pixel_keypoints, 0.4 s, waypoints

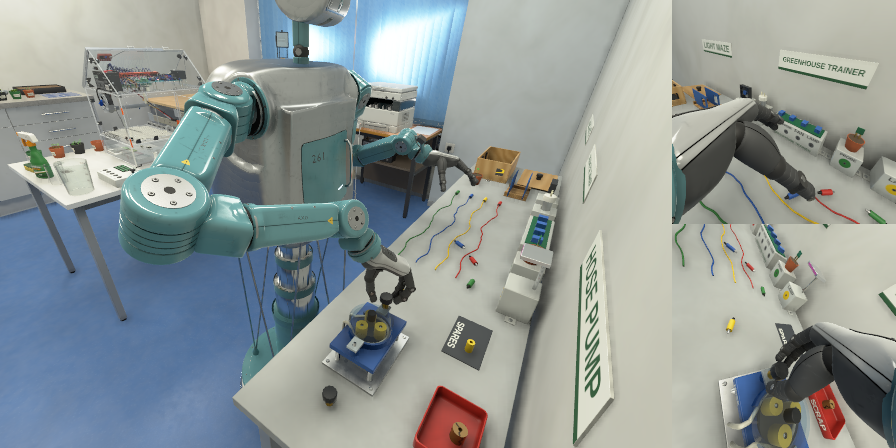R 105 154 677, -5 87 49, 99 0 10, 33, tips 15 22 124, 24 71 126, 7 70 125. L 388 -125 1002, 31 90 -29, -94 24 -26, 96, tips 15 12 123, 21 -106 124, 4 -106 125. Base. Camera 575, 4 -87 -49

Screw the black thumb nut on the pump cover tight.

R557537496539615476558599517t500500500i500500500m500500500 L606392500605445500636434500 B500500500
